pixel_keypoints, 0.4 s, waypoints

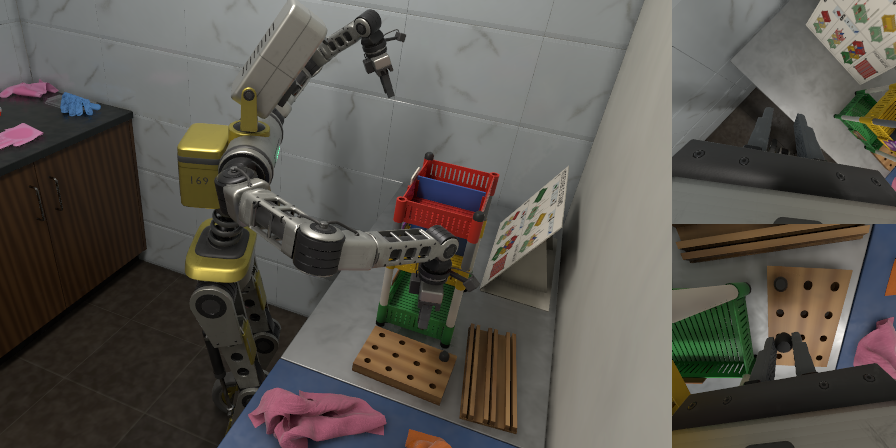R 200 217 1237, -8 85 52, -16 51 -85, 22. L 158 -399 1624, 34 76 55, 16 53 -83, 30. Base. Camera 936, 9 -85 -52

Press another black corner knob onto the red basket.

R586492444576557444576569449 B500500500
